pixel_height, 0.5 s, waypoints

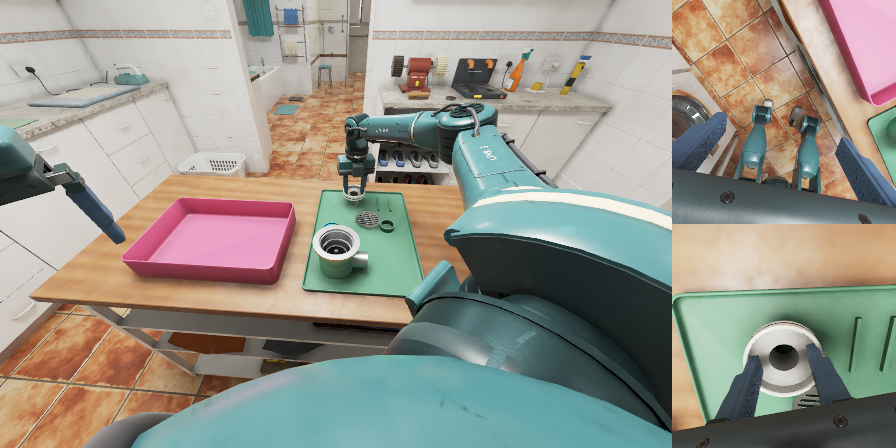R 61 432 630, 0 100 0, 99 0 12, 45. L -311 190 149, 0 100 0, 74 0 67, 110. Base. Head -42 43. Camera 487, 0 68 73, 100 0 0

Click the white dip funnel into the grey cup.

R353174132500500500502 L043258298500500500500 B500500500
